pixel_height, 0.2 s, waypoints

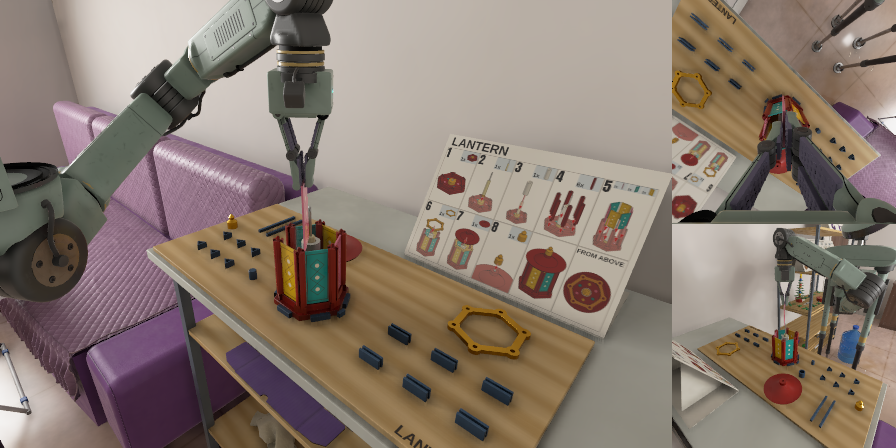R -48 193 573, -1 100 1, -100 -1 5, 2. Base. Camera 480, 0 43 90, 100 0 0

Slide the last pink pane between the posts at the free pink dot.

R289164287501515501498 B500500500
